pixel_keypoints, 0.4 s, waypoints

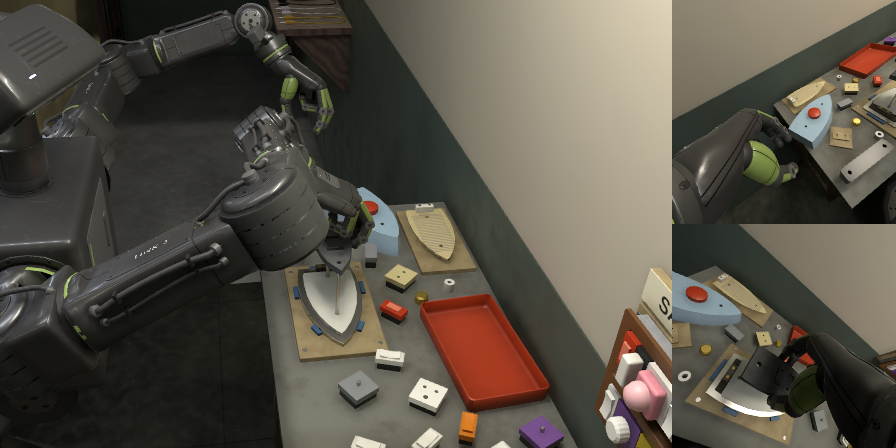R -4 24 1146, -2 83 55, 99 -7 13, 51, tips 15 13 124, 24 80 125, 6 79 125, -10 42 57, -22 41 52. L -62 -191 1420, -4 97 22, -100 -4 2, 32, tips 15 -24 124, 24 -70 126, 6 -70 126, -10 -41 66, -21 -39 60. Base. Camera 782, 3 -84 -55

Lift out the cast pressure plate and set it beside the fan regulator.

R487489377466598384506593383t503537490i498481496m500481494r500499500l501499501 L470260500t500500500i500499500m500499500r500500500l500500500 B500500500
